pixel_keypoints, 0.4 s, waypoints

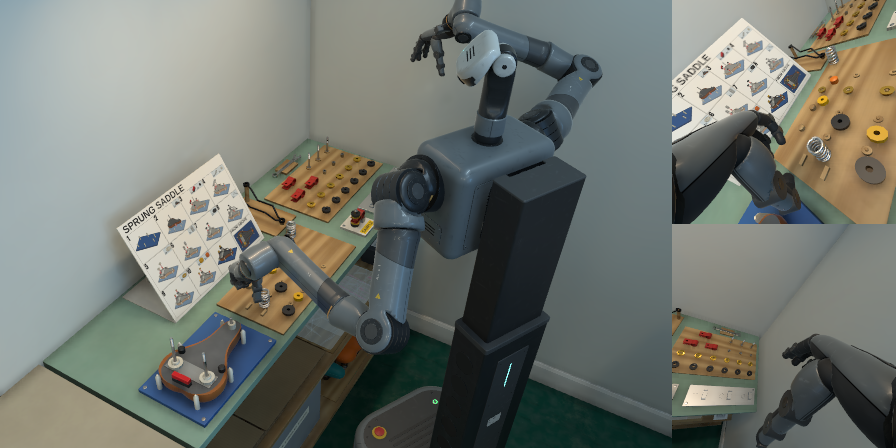R 273 -471 1890, -3 79 62, -54 -53 65, 96, tips 17 -13 122, 29 106 123, 6 107 125, -18 107 121. L -227 178 1695, -2 79 62, 51 54 -67, 27, tips 17 -17 108, 27 -76 109, 6 -44 75, -13 -40 67. Base. Camera 1287, 3 -79 -62

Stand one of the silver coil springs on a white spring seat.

R596201500 L418546522424602523418589520t500499500i500500500m500500499r500500500
